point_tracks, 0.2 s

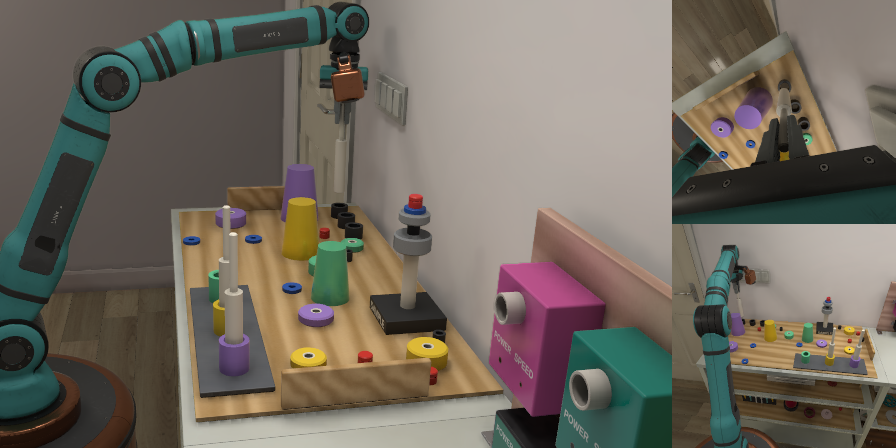R 15 -251 1793, -4 94 33, 100 5 -2, 11. Base. Camera 1436, 4 -94 -33
0: (343.4, 66.5, 1.753)
1: (334.6, 117.2, 1.793)
2: (347.7, 117.8, 1.793)
base: (0.000, 0.000, 0.000)

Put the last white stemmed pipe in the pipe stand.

0: (337.2, 46.1, 1.697)
1: (329.2, 98.9, 1.737)
2: (340.6, 99.6, 1.735)
